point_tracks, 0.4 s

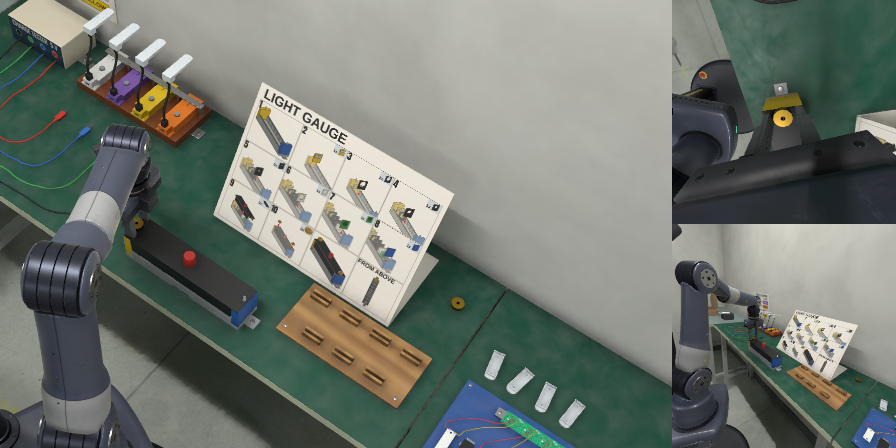R -373 -3 1749, -9 57 82, 46 -70 54, 34. Base. Camera 1536, 9 -58 -81
0: (130.5, 182.6, 1.651)
1: (127.9, 231.5, 1.734)
2: (144.6, 211.1, 1.764)
base: (0.000, 0.000, 0.000)

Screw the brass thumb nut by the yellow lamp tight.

0: (130.0, 182.8, 1.650)
1: (140.1, 232.6, 1.735)
2: (131.6, 210.2, 1.762)
